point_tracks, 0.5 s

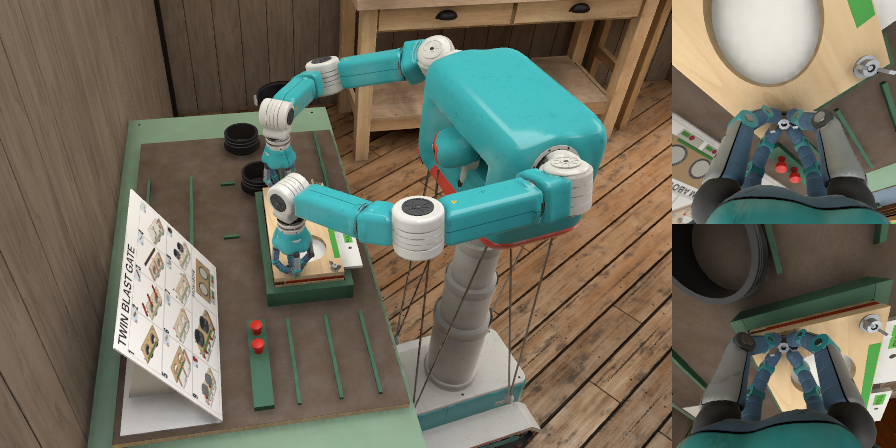R -145 -102 1665, -2 75 67, 64 52 -57, 14, tips 0 -14 123, 13 0 123, 0 13 123, -14 0 124. L -96 98 1443, -1 74 67, 96 -19 22, 13, tips 0 13 123, 13 0 123, 0 -13 123, -14 0 123. Base. Camera 1135, 2 -75 -67
0: (277.3, 145.5, 1.585)
1: (275.4, 180.5, 1.675)
2: (283.0, 186.9, 1.656)
3: (0.000, -0.014, 0.123)
4: (0.013, 0.000, 0.123)
5: (0.000, 0.013, 0.123)
6: (-0.014, 0.000, 0.124)
10: (290.4, 227.2, 1.362)
11: (299.6, 265.1, 1.446)
12: (285.3, 268.1, 1.439)
13: (0.000, 0.013, 0.123)
14: (0.013, 0.000, 0.123)
15: (0.000, -0.013, 0.123)
16: (-0.014, 0.000, 0.123)
base: (0.000, 0.000, 0.000)

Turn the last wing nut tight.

0: (277.3, 138.7, 1.572)
1: (276.3, 174.0, 1.663)
2: (282.1, 181.0, 1.642)
4: (0.012, 0.000, 0.122)
6: (-0.012, 0.000, 0.123)
10: (290.1, 219.9, 1.350)
11: (299.0, 259.5, 1.432)
12: (285.0, 260.6, 1.429)
15: (0.000, -0.011, 0.122)
16: (-0.013, 0.000, 0.123)
